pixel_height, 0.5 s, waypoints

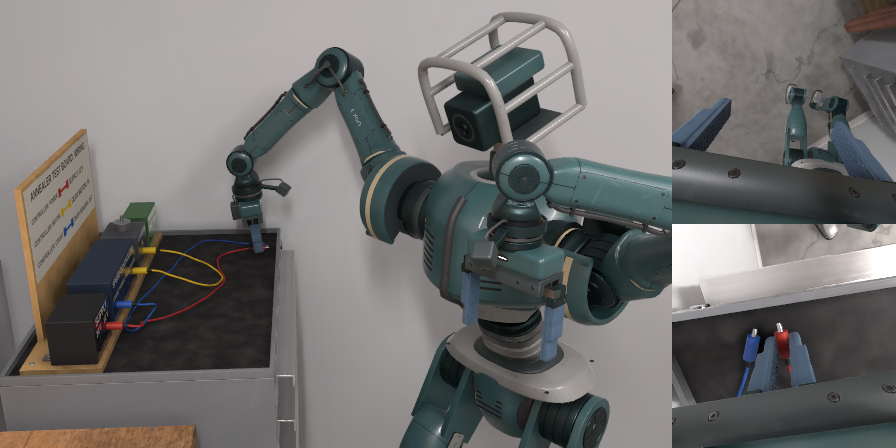R -185 676 1668, 13 99 2, 12 0 -99, 13. L 212 463 854, 0 100 0, -65 0 76, 110. Base. Camera 696, 0 35 94, 100 1 0

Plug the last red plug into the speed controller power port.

R243226083501435499487 L507330233 B500500500
